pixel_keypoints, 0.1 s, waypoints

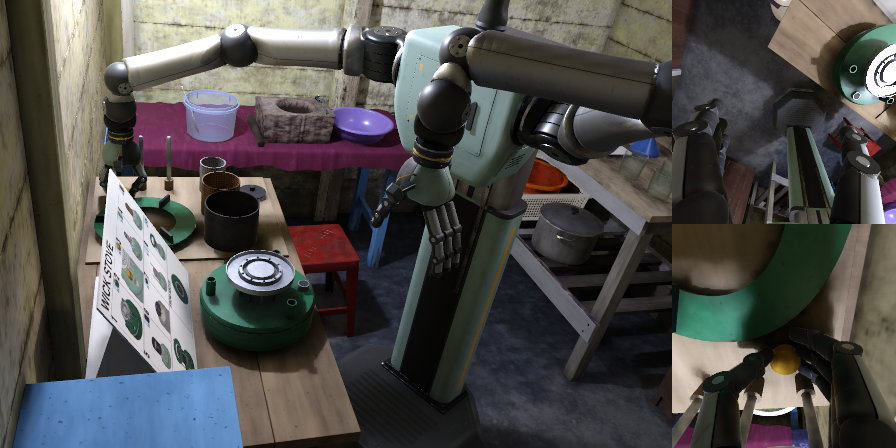R -549 -84 1558, -14 85 51, -95 2 -30, 24, tips 0 -21 144, 23 15 145, 0 21 147, -23 22 147. L 123 27 991, -14 84 52, -69 -46 56, 126, tips 0 76 145, 23 -74 147, 0 -74 147, -23 -74 147. Base. Camera 846, 14 -84 -52

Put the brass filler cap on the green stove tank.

R286369489294433488282433491t500510497i500500500m500492498r500492498 L594398482545469483613530482 B500500501
